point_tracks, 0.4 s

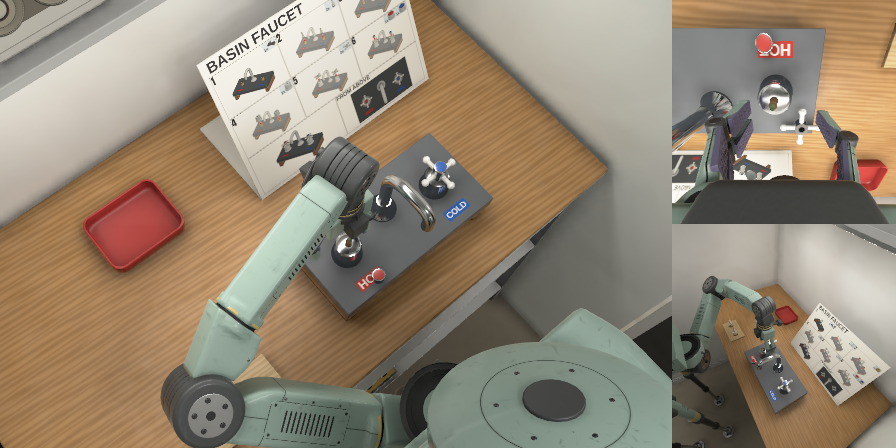R 1 20 1283, -5 38 92, -77 58 -28, 82. Base. Camera 1328, 5 -38 -92
0: (339.8, 205.9, 1.173)
1: (359.1, 217.2, 1.298)
2: (311.4, 253.5, 1.269)
base: (0.000, 0.000, 0.000)

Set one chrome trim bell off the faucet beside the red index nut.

0: (351.6, 217.2, 1.199)
1: (369.9, 227.4, 1.324)
2: (323.4, 263.1, 1.296)
